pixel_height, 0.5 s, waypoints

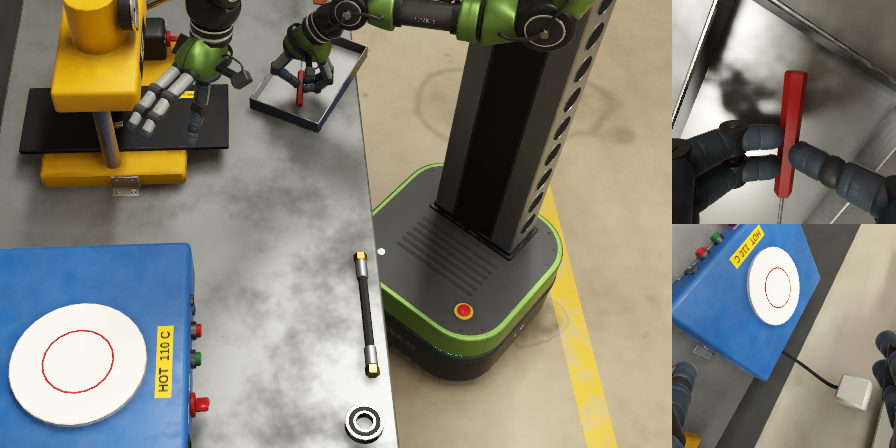R -197 1023 894, -43 63 -65, -34 -78 -53, 126, tips 0 -75 146, 12 74 147, -12 74 147. L -10 1354 1307, -8 100 0, -100 -8 2, 4, tips 0 12 129, 12 -9 131, -12 -9 131. Camera 1383, 3 81 58, 100 -4 0

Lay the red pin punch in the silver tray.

R167130360i500500500m500500500 L301094006500500500496t500490496i500515488m500518482
